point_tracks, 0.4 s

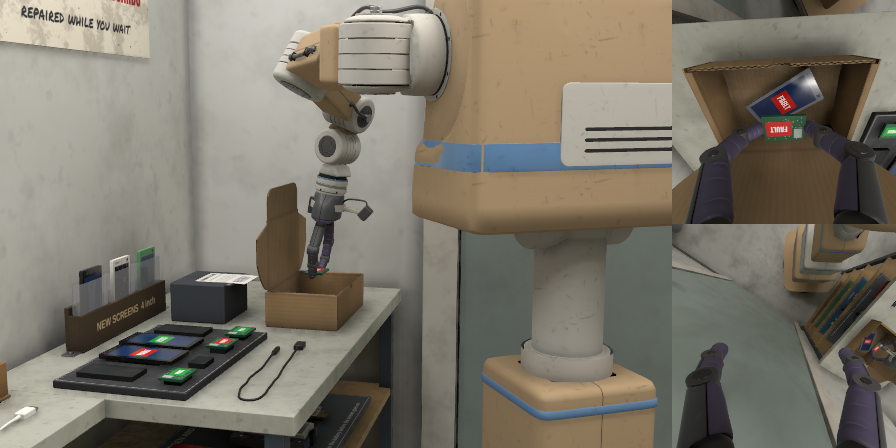R 462 -292 1489, 0 99 14, -96 4 -27, 126, tips 0 -74 146, 0 74 147. L -35 84 1574, -16 97 18, -26 14 -96, 45, tips 0 31 146, 0 -30 146. Base. Camera 398, 0 -99 -14
0: (592.8, -6.0, 1.473)
1: (624.9, 62.6, 1.509)
2: (554.3, 61.6, 1.469)
3: (0.000, -0.074, 0.146)
4: (0.000, 0.074, 0.147)
10: (326.8, 205.8, 1.552)
11: (311.7, 270.0, 1.543)
12: (321.3, 263.7, 1.605)
13: (0.000, 0.031, 0.146)
14: (0.000, -0.030, 0.146)
base: (0.000, 0.000, 0.000)

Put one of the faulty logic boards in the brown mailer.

0: (592.8, -5.9, 1.473)
1: (624.9, 62.7, 1.509)
2: (554.4, 61.7, 1.469)
10: (326.5, 215.2, 1.556)
11: (312.7, 278.5, 1.554)
12: (319.8, 273.4, 1.601)
13: (0.000, 0.020, 0.143)
14: (0.000, -0.015, 0.142)
